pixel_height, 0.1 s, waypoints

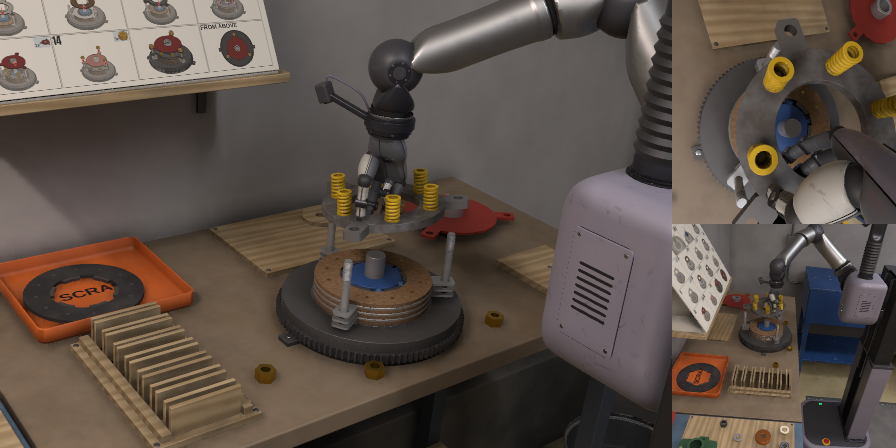R 71 490 1109, -32 78 -54, 40 63 67, 14, tips 12 37 99, 18 65 105, -1 60 105, -8 37 47. Base. Camera 676, 3 41 91, 100 -8 0

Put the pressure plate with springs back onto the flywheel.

R356221179504498498486t508523486i499473491m505477487r500500500 B500500500
